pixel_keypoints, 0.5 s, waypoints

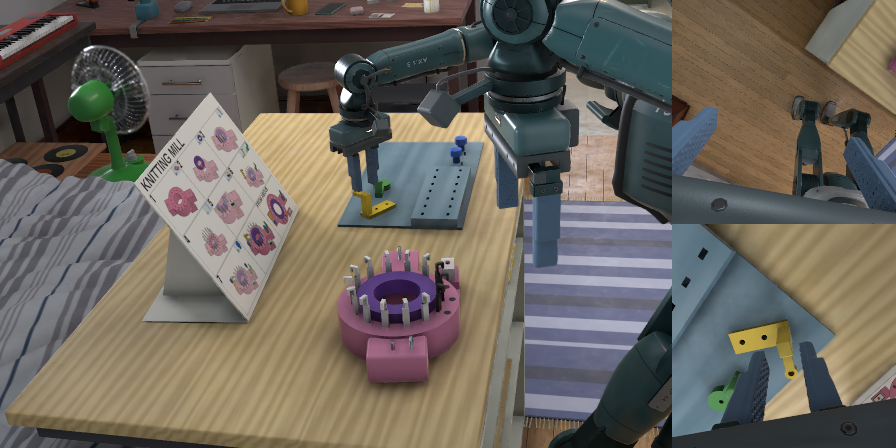R 54 -80 1707, 10 88 46, -77 36 -52, 28. L 178 -2 862, 10 88 46, -11 -45 89, 110. Base. Camera 800, -10 -88 -46

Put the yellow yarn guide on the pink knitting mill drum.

R523373510 B500500500
